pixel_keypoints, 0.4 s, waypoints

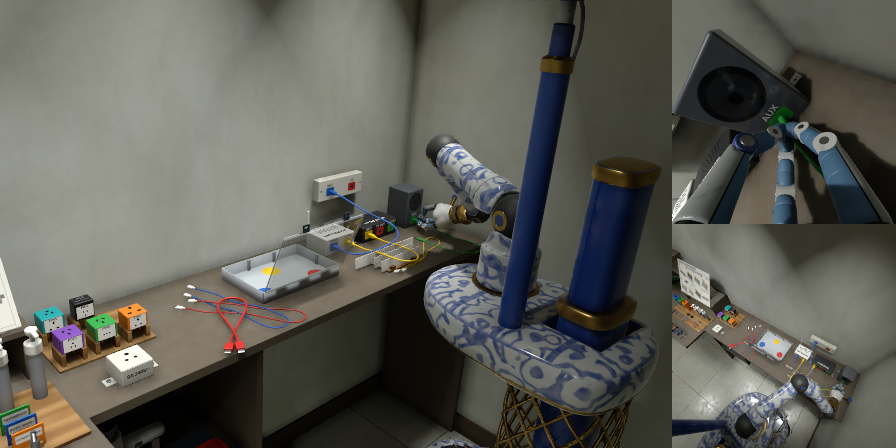R 296 -15 2076, -61 10 78, 33 93 14, 0, tips 0 -4 148, 6 6 149, -5 6 149. Base. Camera 1556, 5 -93 -36

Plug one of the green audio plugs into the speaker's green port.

R611489499584490499586498499t500494499i502499497m497499497 B500500500
